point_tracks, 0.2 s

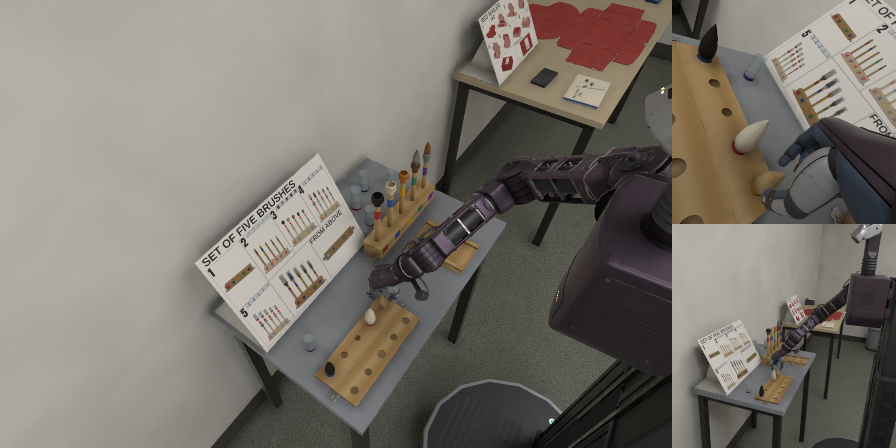R 115 183 1137, 7 63 77, -99 -6 14, 17, tips 13 19 104, 12 60 106, 6 37 62, -8 34 55, -18 32 50. Base. Camera 1058, -7 -63 -77
0: (381.4, 269.5, 1.045)
1: (388.6, 296.9, 1.134)
2: (373.6, 295.6, 1.140)
3: (0.013, 0.019, 0.104)
4: (0.012, 0.060, 0.106)
5: (0.006, 0.037, 0.062)
6: (-0.008, 0.034, 0.055)
7: (-0.018, 0.032, 0.050)
base: (0.000, 0.000, 0.000)

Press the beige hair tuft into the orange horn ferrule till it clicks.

0: (381.6, 271.8, 1.051)
1: (388.6, 298.8, 1.141)
2: (373.8, 297.5, 1.147)
6: (-0.008, 0.035, 0.054)
